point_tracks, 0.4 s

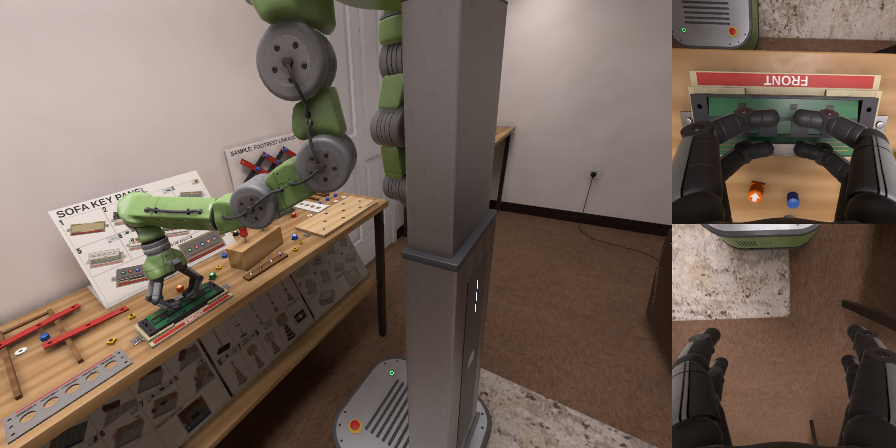R 441 167 1208, 10 90 42, -77 -20 60, 126, tips 18 -74 147, 18 74 147, -18 74 147, -18 -74 147. L -394 203 780, 24 92 30, -62 39 -68, 11, tips 18 15 129, 18 -12 127, -18 -18 130, -18 18 130. Base. Camera 1330, -9 -90 -43
0: (447.2, 238.3, 1.157)
1: (464.2, 270.1, 1.164)
2: (427.9, 259.7, 1.252)
3: (0.018, -0.074, 0.147)
4: (0.018, 0.074, 0.147)
5: (-0.018, 0.074, 0.147)
6: (-0.018, -0.074, 0.147)
10: (162.8, 260.7, 0.744)
11: (176.2, 305.4, 0.769)
12: (188.0, 298.5, 0.790)
13: (0.018, 0.015, 0.129)
14: (0.018, -0.012, 0.127)
15: (-0.018, -0.018, 0.130)
16: (-0.018, 0.018, 0.130)
base: (0.000, 0.000, 0.000)

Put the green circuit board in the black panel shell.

0: (447.3, 238.3, 1.157)
1: (464.3, 270.1, 1.164)
2: (427.9, 259.7, 1.252)
10: (162.2, 263.3, 0.752)
11: (176.6, 307.8, 0.773)
12: (188.4, 300.8, 0.795)
15: (-0.018, -0.011, 0.127)
16: (-0.018, 0.012, 0.127)
